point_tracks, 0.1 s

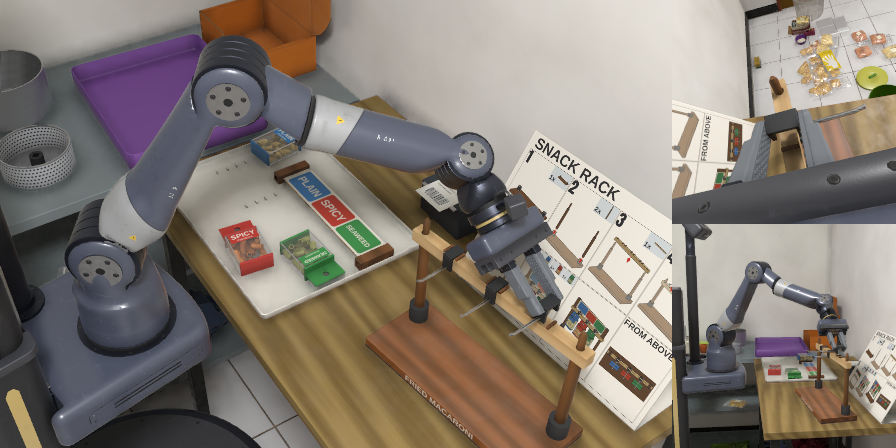R 288 107 1179, 50 87 -4, -77 42 -48, 30. Base. Camera 1121, 0 -75 -67
0: (499.2, 224.8, 1.184)
1: (554.5, 291.6, 1.191)
2: (530.9, 308.2, 1.167)
base: (0.000, 0.000, 0.000)

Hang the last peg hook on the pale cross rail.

0: (498.3, 224.7, 1.185)
1: (552.3, 292.2, 1.191)
2: (531.0, 307.2, 1.170)
